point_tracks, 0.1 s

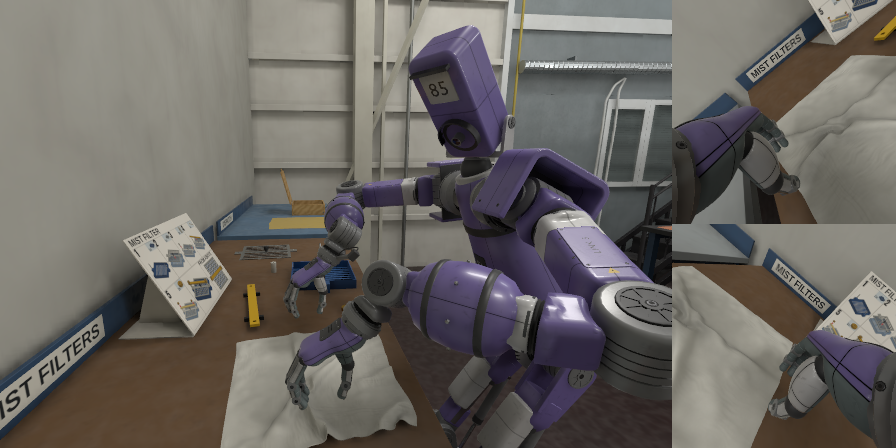R -73 224 873, 1 98 19, -96 6 -26, 46, tips 15 17 124, 21 77 126, 4 78 125, -13 78 122. L -21 281 566, 0 98 20, 100 0 1, 46, tips 15 -16 124, 21 -77 126, 4 -78 126, -13 -78 122. Base. Camera 465, 0 -98 -19
0: (306.0, 265.2, 0.850)
1: (319.4, 307.9, 0.882)
2: (294.4, 311.1, 0.865)
3: (0.015, 0.017, 0.124)
4: (0.021, 0.077, 0.126)
5: (0.004, 0.078, 0.125)
6: (-0.013, 0.078, 0.122)
10: (321.5, 324.4, 0.543)
11: (342.0, 389.9, 0.567)
12: (302.5, 390.3, 0.566)
13: (0.015, -0.016, 0.124)
14: (0.021, -0.077, 0.126)
15: (0.004, -0.078, 0.126)
16: (-0.013, -0.078, 0.122)
base: (0.000, 0.000, 0.000)

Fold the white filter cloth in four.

0: (305.6, 274.0, 0.851)
1: (318.9, 317.1, 0.879)
2: (293.5, 318.9, 0.869)
3: (0.014, 0.016, 0.124)
5: (0.004, 0.077, 0.125)
10: (321.5, 337.1, 0.544)
11: (341.4, 400.5, 0.572)
12: (302.1, 404.4, 0.563)
